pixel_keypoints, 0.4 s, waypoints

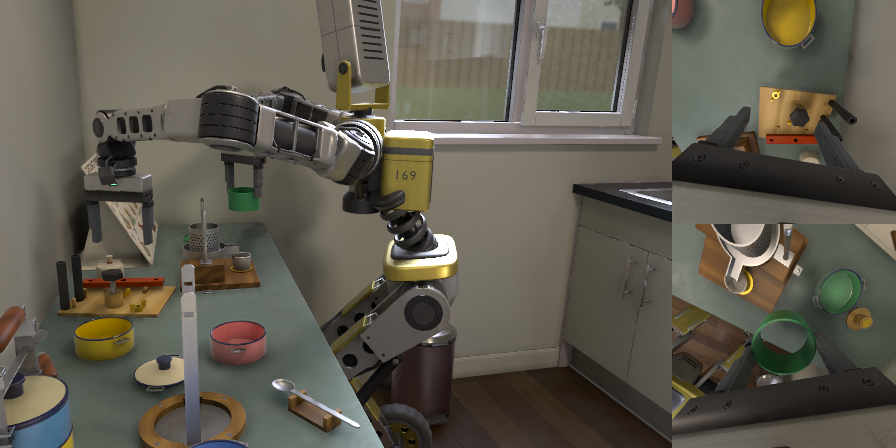R -236 -86 1445, -3 97 25, -84 -16 51, 80. L -409 25 1080, -3 97 25, -100 -4 7, 90. Base. Camera 465, 3 -97 -25

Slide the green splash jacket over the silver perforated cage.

R374330400394410413357406392 L283425500 B500500500
